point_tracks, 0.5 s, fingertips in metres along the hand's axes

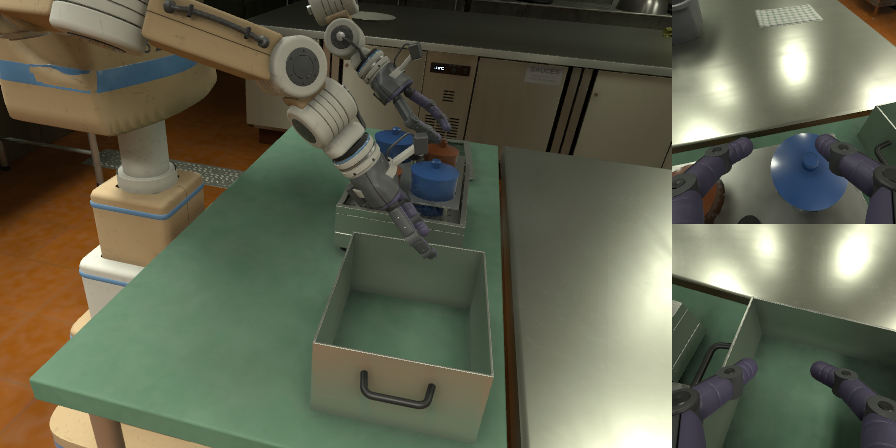R 127 21 747, 61 68 40, 2 50 -87, 43, tips 0 -30 146, 0 30 147. L 186 -169 940, 72 69 0, -42 43 -80, 51, tips 0 34 146, 0 -33 146. Base. Camera 1343, 6 -87 -50
0: (374.7, 177.9, 0.698)
1: (420.1, 226.7, 0.774)
2: (427.4, 249.8, 0.719)
3 thumb: (0.000, -0.030, 0.146)
4 index: (0.000, 0.030, 0.147)
10: (390.1, 83.1, 0.940)
11: (432.8, 135.2, 0.912)
12: (443.2, 123.8, 0.968)
13 thumb: (0.000, 0.034, 0.146)
14 index: (0.000, -0.033, 0.146)
base: (0.000, 0.000, 0.000)

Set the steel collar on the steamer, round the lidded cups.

0: (374.9, 177.3, 0.699)
1: (420.1, 226.2, 0.775)
2: (427.5, 249.3, 0.720)
3 thumb: (0.000, -0.031, 0.146)
4 index: (0.000, 0.030, 0.146)
10: (390.2, 82.8, 0.941)
11: (432.8, 134.8, 0.912)
12: (443.2, 123.5, 0.969)
14 index: (0.000, -0.034, 0.146)
base: (-0.001, -0.061, 0.002)
